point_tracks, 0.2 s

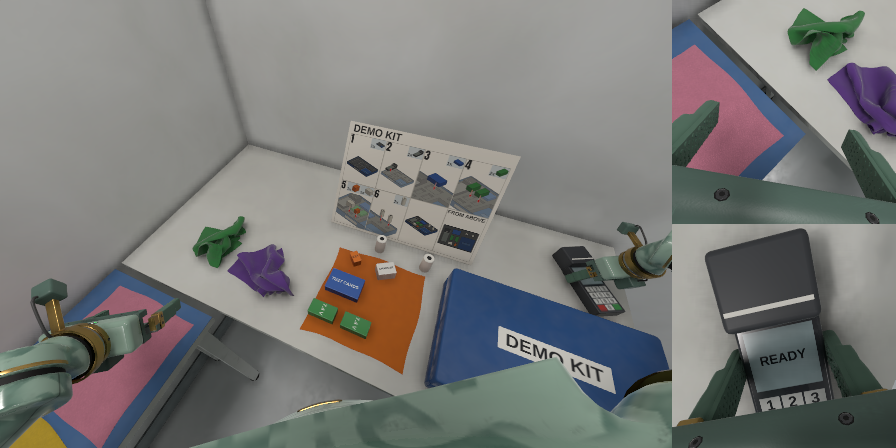R 653 139 690, -1 41 91, 100 -5 3, 66. L -355 158 475, -14 -5 99, 98 -14 13, 110. Base. Head -12 52. Camera 648, 0 -62 -78
0: (632.0, 264.1, 0.580)
1: (568.6, 277.3, 0.688)
2: (600.3, 275.3, 0.691)
10: (84.9, 344.4, 0.356)
11: (176.3, 304.1, 0.483)
12: (98.3, 317.6, 0.466)
base: (0.000, 0.000, 0.000)
head: (-0.201, 0.900)

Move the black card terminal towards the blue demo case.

0: (636.7, 261.3, 0.571)
1: (572.8, 275.1, 0.680)
2: (602.6, 273.2, 0.682)
10: (84.7, 344.4, 0.356)
11: (176.2, 304.1, 0.483)
12: (98.2, 317.6, 0.466)
